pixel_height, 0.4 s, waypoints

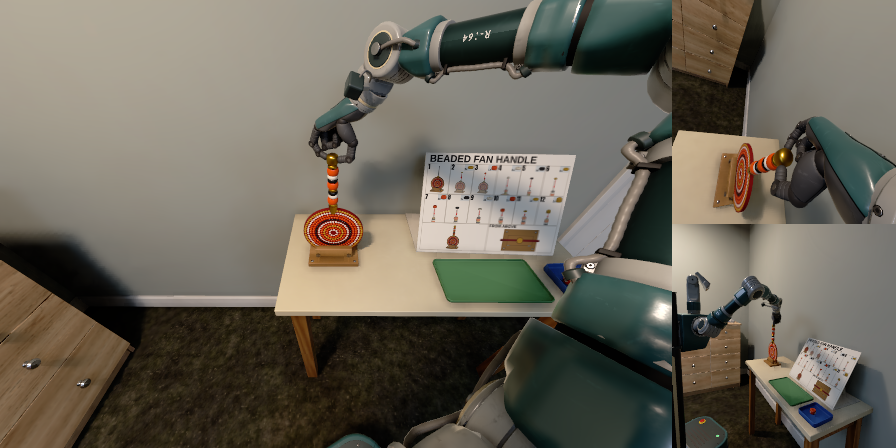R -6 241 474, 1 100 -2, -87 2 49, 13, tips 17 27 107, 18 66 108, 7 45 63, -10 42 56, -22 42 51. Base. Head -25 42. Camera 555, 0 67 74, 100 0 0

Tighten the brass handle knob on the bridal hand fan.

R332161314498404501506t499496500i500504500m500500501r500500501l500500501 B500500500 E501500
